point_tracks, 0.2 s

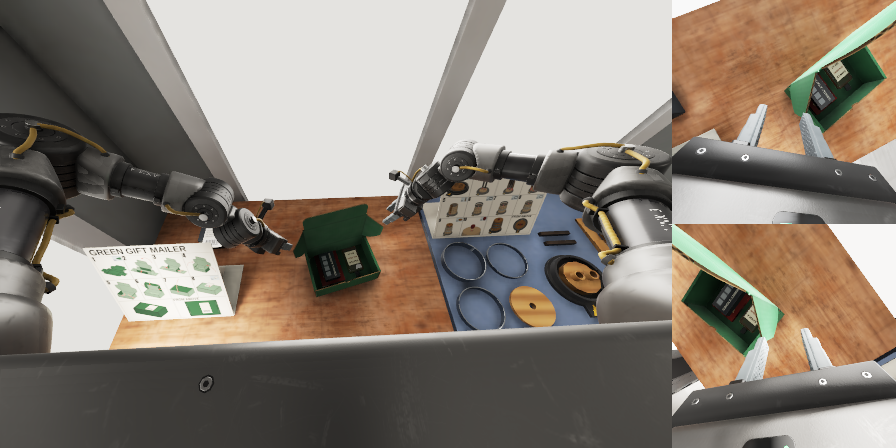R 178 -31 765, -39 40 83, 36 -76 54, 47. L -168 57 704, 25 23 94, 82 46 -33, 47. Base. Camera 850, 0 -54 -84
0: (412.0, 195.7, 0.665)
1: (385.7, 221.2, 0.747)
2: (390.3, 206.4, 0.783)
10: (258.4, 234.3, 0.592)
11: (288.7, 246.7, 0.693)
12: (272.6, 236.1, 0.716)
base: (0.000, 0.000, 0.000)

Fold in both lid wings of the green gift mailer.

0: (411.2, 191.8, 0.697)
1: (388.2, 220.4, 0.769)
2: (386.8, 205.0, 0.807)
10: (252.3, 230.5, 0.618)
11: (283.3, 247.7, 0.710)
12: (272.9, 233.2, 0.740)
